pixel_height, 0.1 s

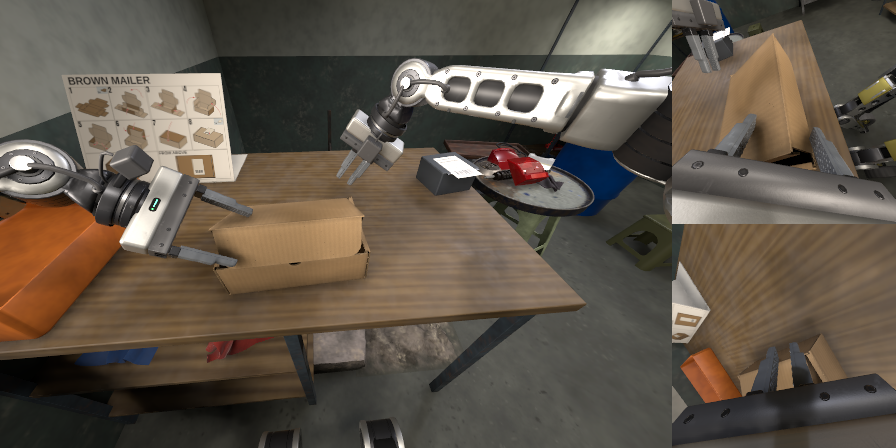R 25 251 439, -47 86 17, 84 50 -21, 17. L -157 251 252, 79 60 16, -13 41 -90, 75. Base. Head -5 42. Camera 374, 0 67 74, 100 0 0

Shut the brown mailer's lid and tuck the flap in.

R347174125500500500500 L237237119498500502490 E500499
